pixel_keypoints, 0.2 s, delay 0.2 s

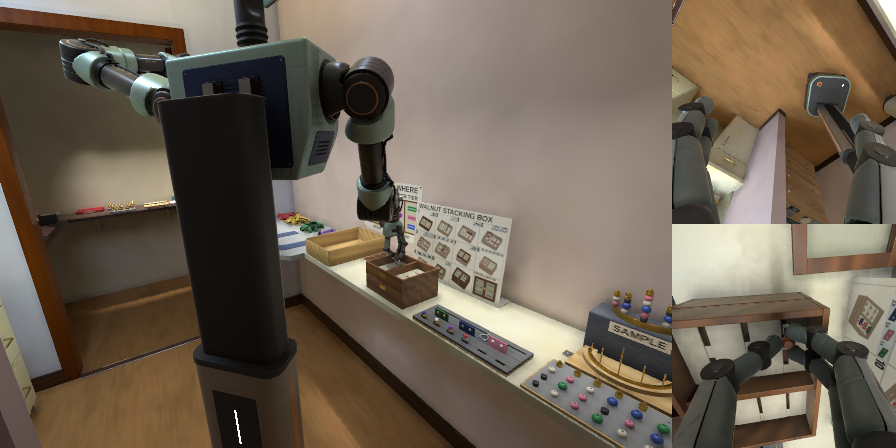R 239 123 1236, 17 93 32, 85 -30 43, 3, tips 0 -10 145, 12 11 147, -12 10 146. L -526 -331 1153, 5 96 26, 95 4 -31, 126, tips 0 75 145, 12 -74 147, -12 -74 147. Base. Camera 569, -5 -96 -26

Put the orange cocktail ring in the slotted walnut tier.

R555505501557547503560546499t500506497i500495498m500496498 L353314500 B500500500
